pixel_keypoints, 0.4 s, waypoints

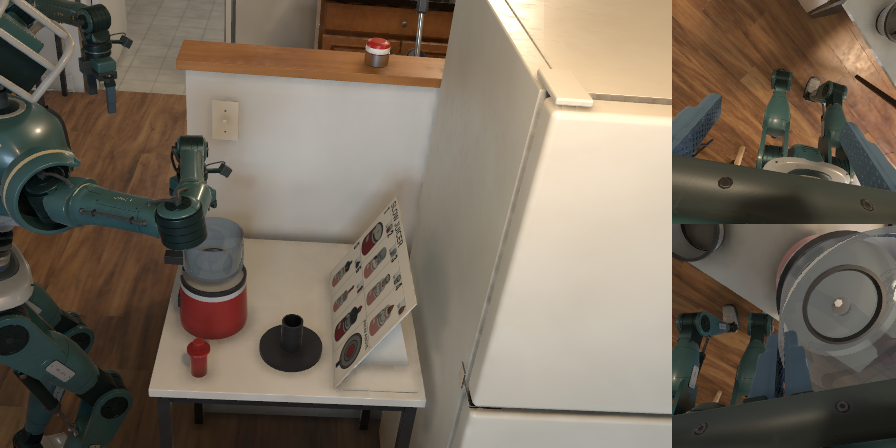R -334 8 1760, -9 82 56, 76 42 -49, 4. L -594 -318 1904, -9 82 56, 59 49 -64, 110. Base. Camera 1260, 9 -82 -56

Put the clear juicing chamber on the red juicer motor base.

R358449506356511504361516506 L263246500 B500500500
